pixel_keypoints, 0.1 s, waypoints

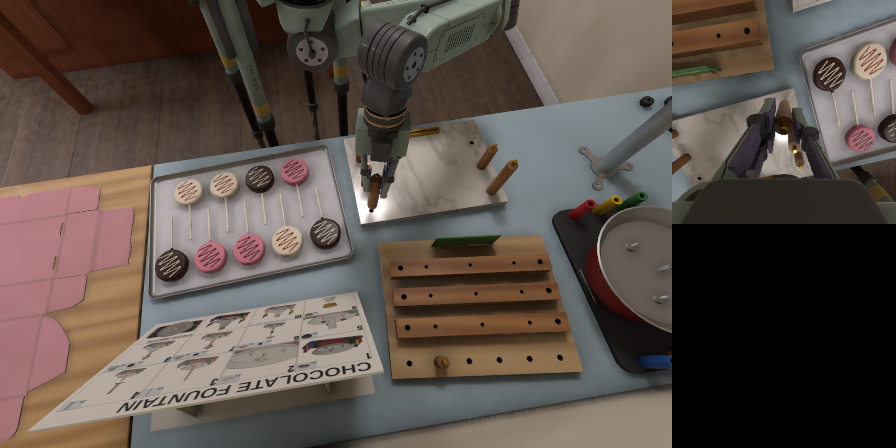R 76 -78 626, 1 58 82, -99 -9 8, 21. Base. Camera 694, -4 -40 -92

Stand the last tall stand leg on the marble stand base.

R543376548542446542532446539 B500500500
